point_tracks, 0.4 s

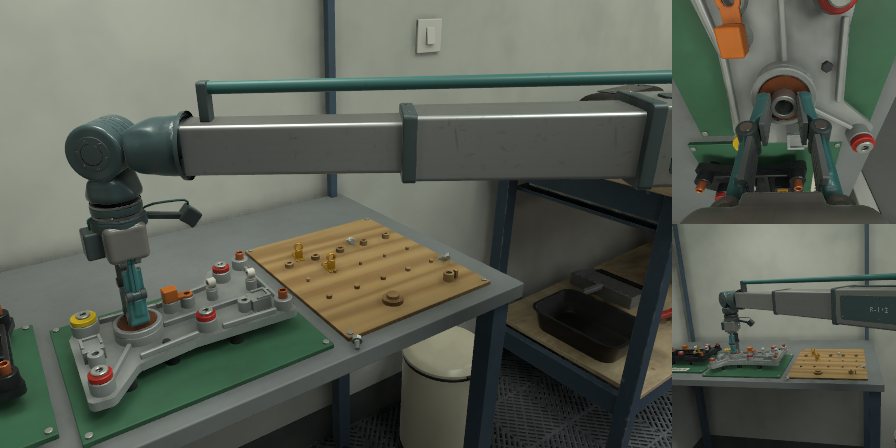R -278 117 739, 1 92 38, 55 31 -77, 24. Base. Camera 464, -1 -92 -38
0: (119.4, 227.5, 0.693)
1: (130.0, 300.6, 0.756)
2: (138.3, 314.4, 0.722)
base: (0.000, 0.000, 0.000)

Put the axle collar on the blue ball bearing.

0: (119.0, 228.2, 0.693)
1: (128.9, 299.1, 0.761)
2: (139.7, 317.1, 0.717)
